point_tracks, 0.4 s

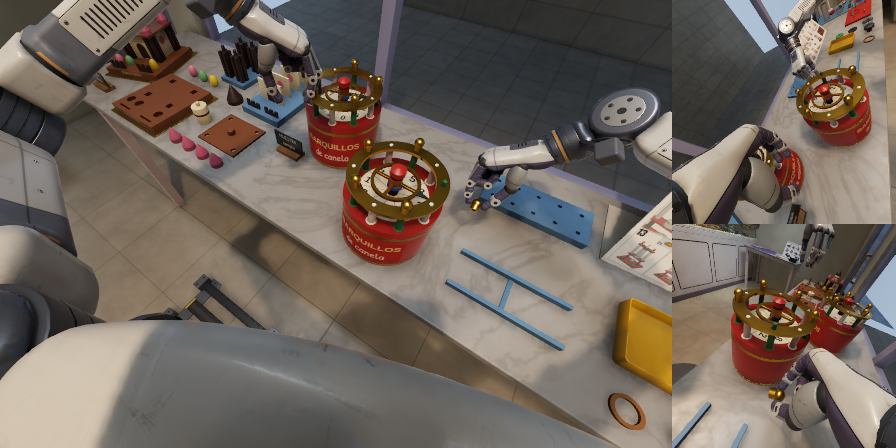R 284 -47 527, -20 74 64, -85 -46 27, 7, tips 15 30 124, 16 61 125, 6 44 67, -10 41 60, -21 41 54. L -80 -240 487, 0 55 84, -98 15 -9, 37, tips 15 -21 124, 24 -73 126, 6 -73 125, -10 -40 66, -21 -39 59. Camera 550, 0 -55 -84
0: (514.7, 143.5, 0.450)
1: (483.6, 202.6, 0.523)
2: (470.2, 196.8, 0.531)
3: (0.015, 0.030, 0.124)
4: (0.016, 0.061, 0.125)
5: (0.006, 0.044, 0.067)
6: (-0.010, 0.041, 0.060)
7: (-0.021, 0.041, 0.054)
10: (280.2, 15.3, 0.387)
11: (276.2, 95.1, 0.485)
12: (306.9, 92.0, 0.490)
13: (0.015, -0.021, 0.124)
14: (0.024, -0.073, 0.126)
15: (0.006, -0.073, 0.125)
16: (-0.010, -0.040, 0.066)
17: (-0.021, -0.039, 0.059)

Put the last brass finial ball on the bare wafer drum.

0: (535.3, 98.3, 0.336)
1: (493.7, 165.3, 0.438)
2: (481.3, 162.8, 0.441)
3: (0.016, 0.042, 0.121)
4: (0.017, 0.051, 0.122)
5: (0.007, 0.045, 0.063)
6: (-0.011, 0.043, 0.056)
7: (-0.021, 0.041, 0.052)
10: (280.5, 15.1, 0.387)
11: (276.5, 95.0, 0.484)
12: (307.1, 91.9, 0.490)
14: (0.024, -0.072, 0.126)
